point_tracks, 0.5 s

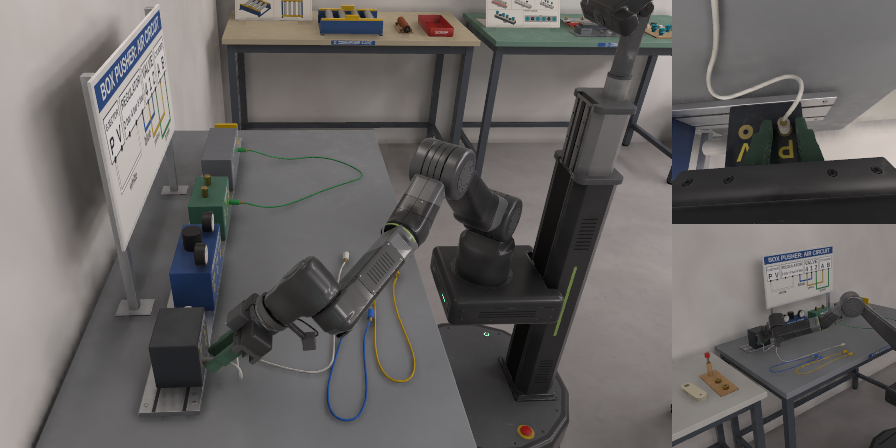R -209 231 1001, -74 60 31, 7 53 -84, 27. Base. Camera 791, 3 -85 -53
0: (262.8, 318.4, 0.963)
1: (215.7, 346.5, 1.021)
2: (213.0, 366.2, 0.981)
base: (0.000, 0.000, 0.000)

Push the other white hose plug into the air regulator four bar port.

0: (268.3, 312.1, 0.958)
1: (220.7, 340.3, 1.016)
2: (218.0, 360.6, 0.975)
